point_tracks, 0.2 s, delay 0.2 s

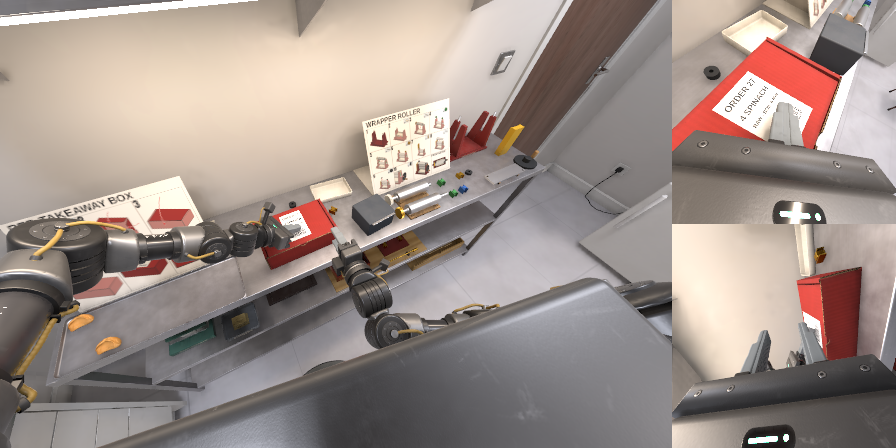R 0 38 673, -39 -62 68, 7 72 69, 40. L -132 13 788, 56 -13 82, 73 55 -41, 0. Base. Head -17 53. Camera 732, 0 -60 -80
0: (353.4, 267.4, 0.592)
1: (334.3, 228.9, 0.653)
2: (335.8, 243.0, 0.694)
10: (267.6, 232.7, 0.690)
11: (297.8, 228.5, 0.784)
12: (293.8, 225.2, 0.792)
base: (0.000, 0.000, 0.000)
head: (-0.291, 0.928)

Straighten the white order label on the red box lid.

0: (353.1, 267.1, 0.593)
1: (334.1, 228.7, 0.654)
2: (335.6, 242.8, 0.695)
10: (271.2, 241.5, 0.677)
11: (301.3, 236.4, 0.772)
12: (297.3, 233.0, 0.780)
